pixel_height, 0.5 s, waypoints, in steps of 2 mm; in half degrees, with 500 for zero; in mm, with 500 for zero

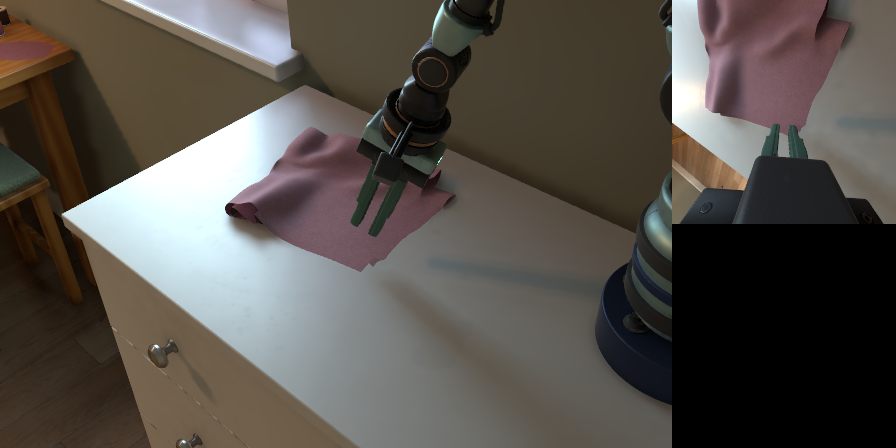R 9 570 710, -32 94 16, 84 35 -41, 13. Camera 1573, -3 63 78, 100 5 0

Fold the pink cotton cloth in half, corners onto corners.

R417154503506543508500
